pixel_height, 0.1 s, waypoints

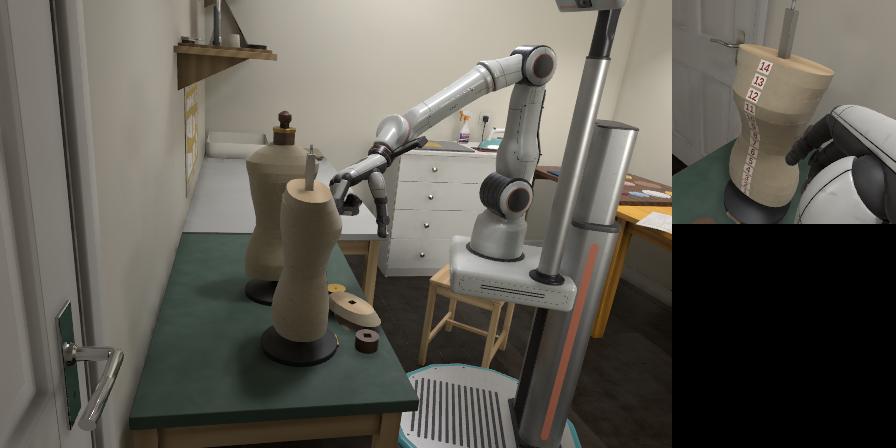R 82 373 1092, 7 89 -45, -87 -17 -46, 77, tips 21 -1 177, 21 134 178, 9 62 105, -14 57 93, -31 55 85. Base. Camera 608, 3 32 95, 100 -8 0

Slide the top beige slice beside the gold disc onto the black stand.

R355258156500486502501t500500500i500500500m500500500r500500499l500500500 B500499500
